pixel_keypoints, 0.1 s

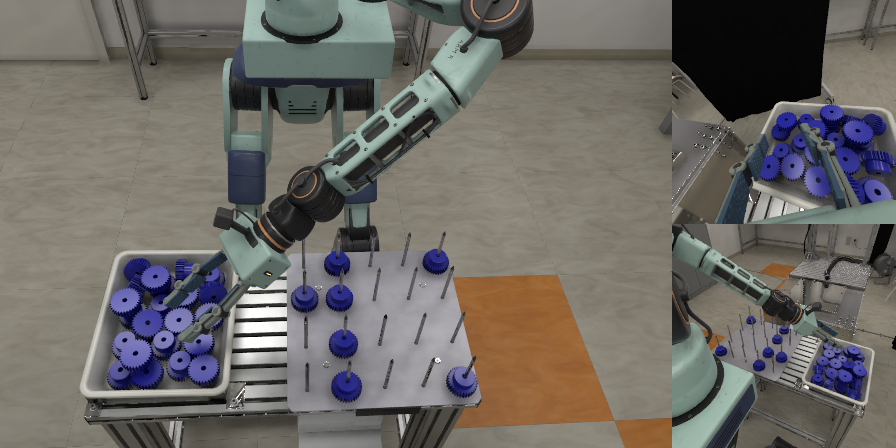R -235 140 848, -74 66 16, -49 -68 54, 57. Base. Camera 871, 4 -64 -76

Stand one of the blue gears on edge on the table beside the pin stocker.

R380583511335684511319627511 B500500500
